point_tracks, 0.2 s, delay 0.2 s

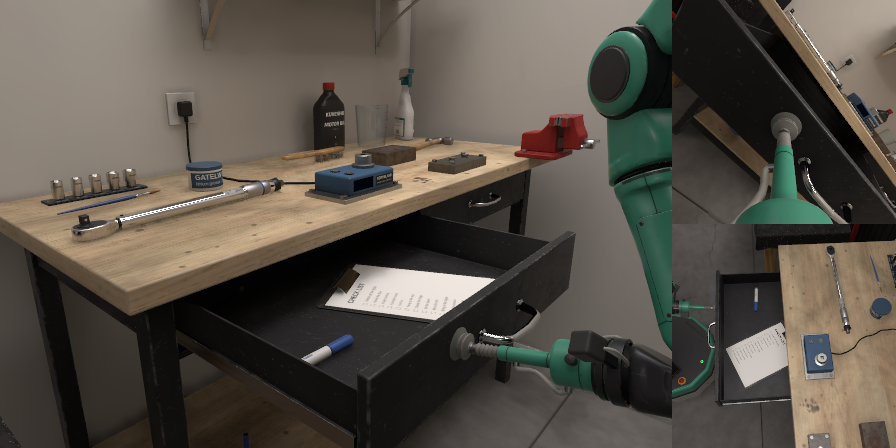R 159 160 655, -73 3 68, 24 -92 29, 40. Camera 412, -1 -96 -29
0: (548.6, 359.5, 0.573)
1: (451.5, 367.8, 0.647)
2: (459.3, 322.4, 0.664)

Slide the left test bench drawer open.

0: (555.4, 340.4, 0.566)
1: (457.5, 353.7, 0.640)
2: (464.6, 308.2, 0.658)
